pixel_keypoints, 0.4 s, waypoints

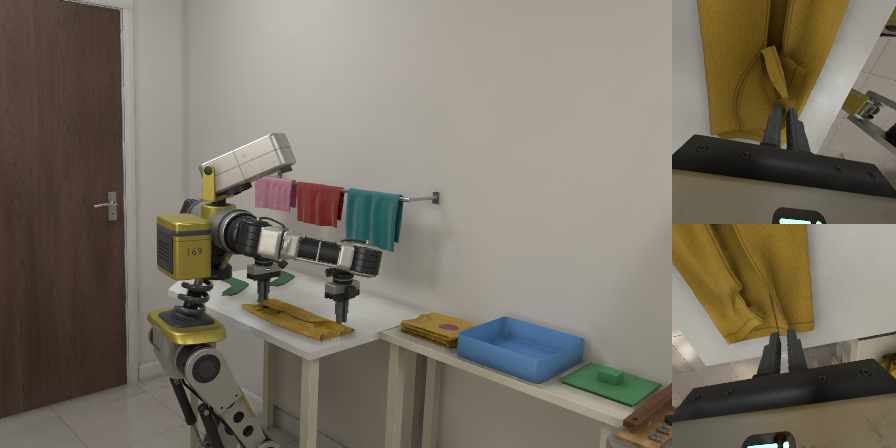R 17 301 1899, -3 99 16, 72 -8 69, 11. L -251 256 2071, -3 99 15, -72 8 -69, 9. Base. Camera 649, 4 -99 -16

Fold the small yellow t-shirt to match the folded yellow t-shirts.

R506585500501641500508638500 L428558500425609501429608498 B500500500
